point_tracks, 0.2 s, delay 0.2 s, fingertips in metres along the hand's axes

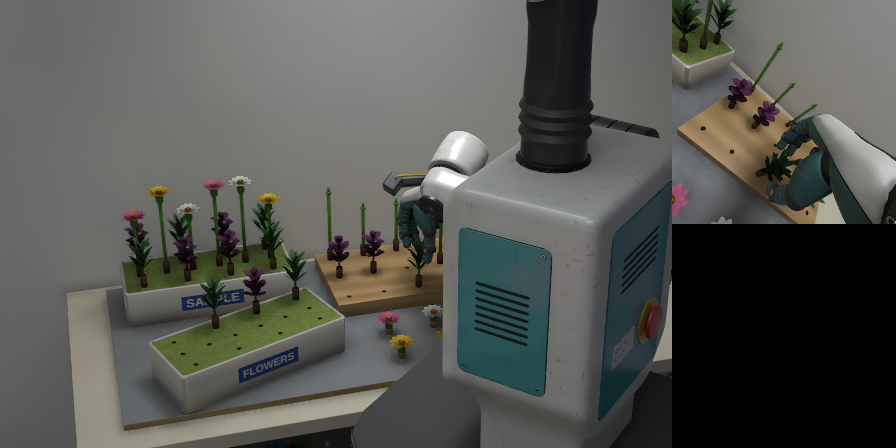R 137 38 1844, 3 89 46, -37 -42 83, 43, tips 15 17 124, 24 76 126, 6 75 125, -10 40 66, -21 39 60. Base. Camera 989, -2 -89 -46
0: (418.8, 180.1, 1.789)
1: (426.6, 254.7, 1.817)
2: (410.1, 237.9, 1.870)
3 thumb: (0.015, 0.017, 0.124)
4 index: (0.024, 0.076, 0.126)
5 middle: (0.006, 0.075, 0.125)
6 ring: (-0.010, 0.040, 0.066)
7 little: (-0.021, 0.039, 0.060)
base: (0.000, 0.000, 0.000)

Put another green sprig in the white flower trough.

0: (418.9, 180.2, 1.789)
1: (424.9, 252.9, 1.823)
2: (411.9, 239.6, 1.865)
3 thumb: (0.015, 0.023, 0.124)
4 index: (0.024, 0.068, 0.126)
5 middle: (0.006, 0.067, 0.125)
